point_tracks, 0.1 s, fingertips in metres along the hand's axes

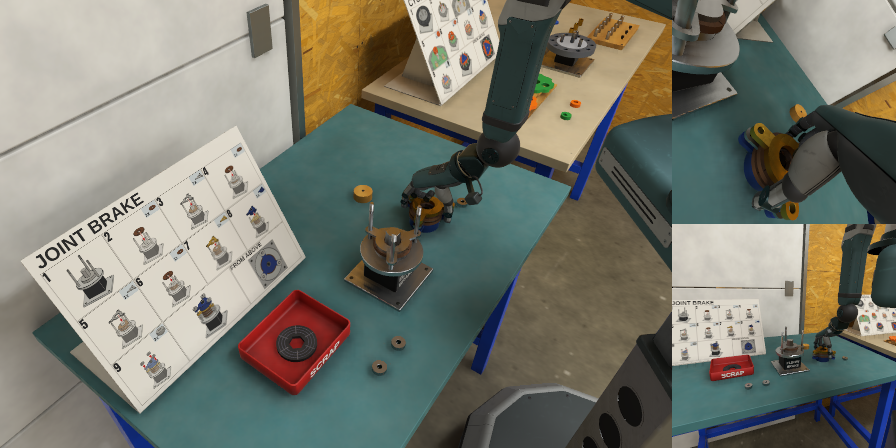R 195 -30 1132, 3 67 74, -88 -33 34, 57, tips 15 -2 124, 15 96 125, 6 43 74. Base. Camera 790, 0 -73 -69
0: (430.4, 167.8, 1.043)
1: (441.6, 214.9, 1.119)
2: (408.3, 203.5, 1.145)
3 thumb: (0.015, -0.002, 0.124)
4 index: (0.015, 0.096, 0.125)
5 middle: (0.006, 0.043, 0.074)
base: (0.000, 0.000, 0.000)

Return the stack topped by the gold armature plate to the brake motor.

0: (430.2, 168.9, 1.044)
1: (441.4, 215.7, 1.120)
2: (408.2, 204.3, 1.146)
5 middle: (0.006, 0.043, 0.073)
